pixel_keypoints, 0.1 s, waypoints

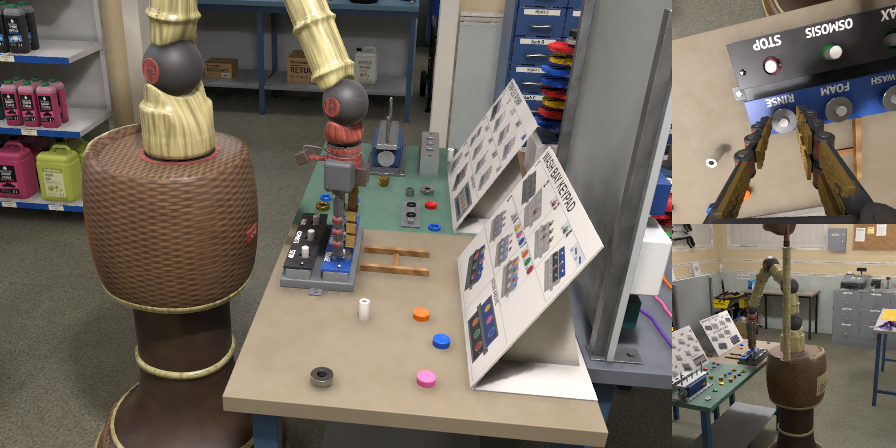R 11 34 1305, -2 90 44, 28 -42 87, 32. Base. Camera 1498, 2 -90 -43

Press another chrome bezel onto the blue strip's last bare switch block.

R506440501502531504507518496 B501500500
